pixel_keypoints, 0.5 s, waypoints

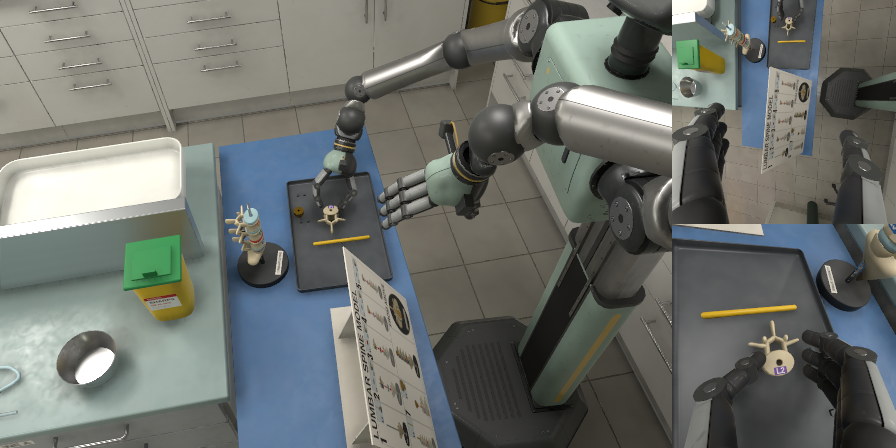R -14 -58 1579, -23 95 19, -97 -20 -16, 41, tips 0 -30 145, 23 29 147, 0 28 146, -23 29 147. L 152 -21 934, -24 40 89, 97 2 25, 126, tips 0 76 145, 23 -74 147, 0 -74 147, -23 -74 147. Base. Camera 1274, -4 -61 -79

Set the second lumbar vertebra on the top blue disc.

R505412508504478507485472508t500500500i500500500m500500500r500500500 L623428500 B500500500
